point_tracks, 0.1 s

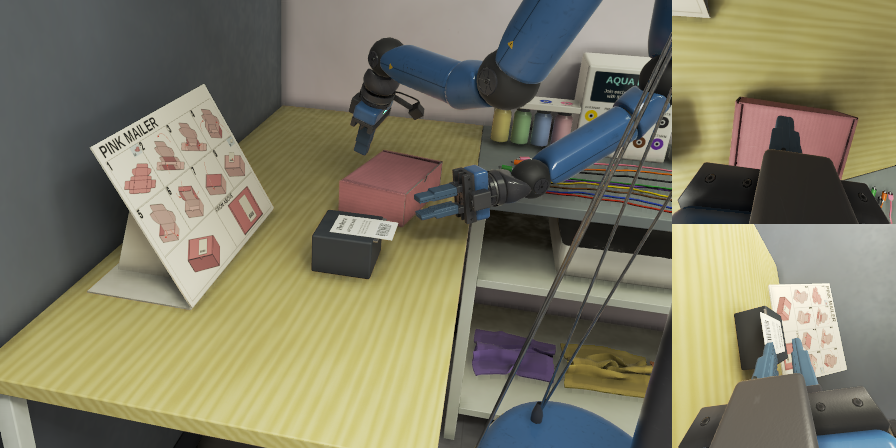R 160 -33 1246, -94 24 -23, -14 -91 -39, 22. L 56 -166 1473, -20 70 68, 46 -55 70, 0. Base. Camera 617, 3 -90 -43
0: (481.3, 190.2, 1.273)
1: (423.5, 215.5, 1.254)
2: (421.5, 194.3, 1.238)
10: (374.3, 100.4, 1.392)
11: (363.0, 144.0, 1.480)
12: (359.0, 148.3, 1.466)
base: (0.000, 0.000, 0.000)

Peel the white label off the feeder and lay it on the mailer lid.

0: (478.4, 197.4, 1.278)
1: (420.1, 220.6, 1.257)
2: (419.1, 199.5, 1.240)
10: (374.2, 100.5, 1.392)
11: (362.9, 144.1, 1.481)
12: (358.9, 148.6, 1.466)
